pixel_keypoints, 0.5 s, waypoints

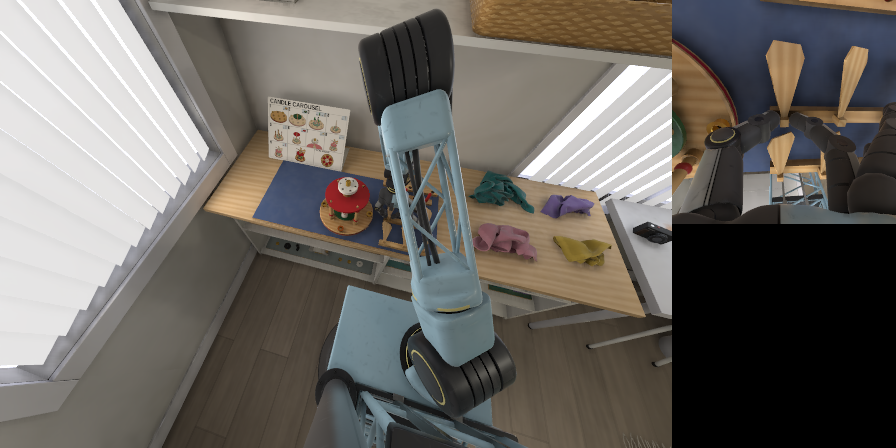R 240 -41 1006, 8 53 85, 96 18 -21, 12, tips 0 -18 176, 30 125 157, 0 17 178, -30 124 157. Base. Camera 899, 0 -51 -86

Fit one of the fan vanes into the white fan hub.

R555460500549484498554486501t500510496i500491507m500485494r500491507 B500500500
